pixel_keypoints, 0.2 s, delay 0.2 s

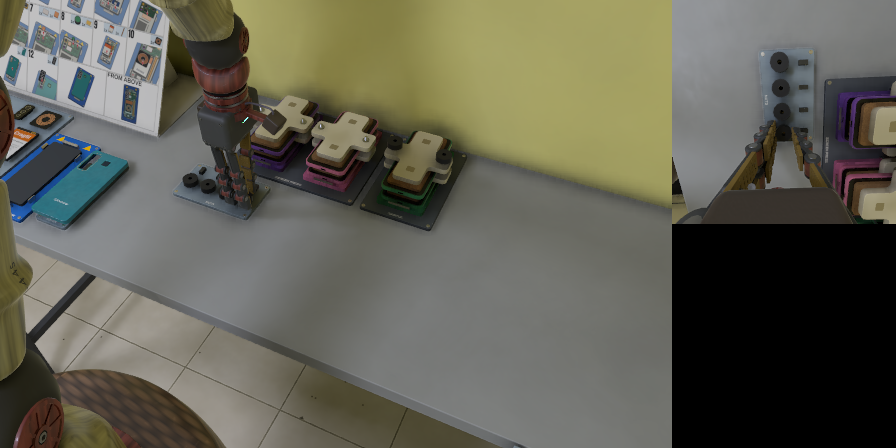R -154 -57 1024, 2 68 73, 43 -66 61, 25. Base. Camera 744, -2 -68 -73

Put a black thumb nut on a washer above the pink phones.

R395347486399447489412424486
